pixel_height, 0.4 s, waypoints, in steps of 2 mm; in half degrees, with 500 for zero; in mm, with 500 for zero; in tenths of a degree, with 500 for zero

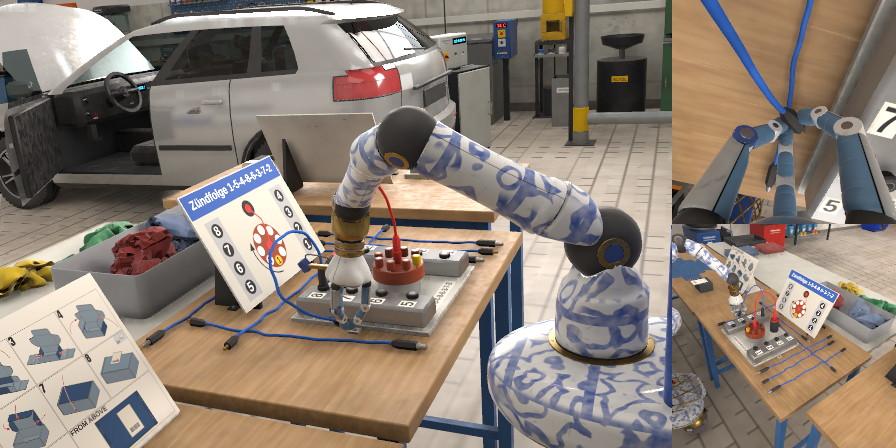R -37 630 1342, -13 99 -2, 64 10 76, 7, tips 0 -2 147, 22 13 146, -5 6 147. Base. Camera 1496, -3 30 95, 100 9 0

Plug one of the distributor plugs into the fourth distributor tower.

R351249506488526545516t500525483i472483483m530480474 B500500500
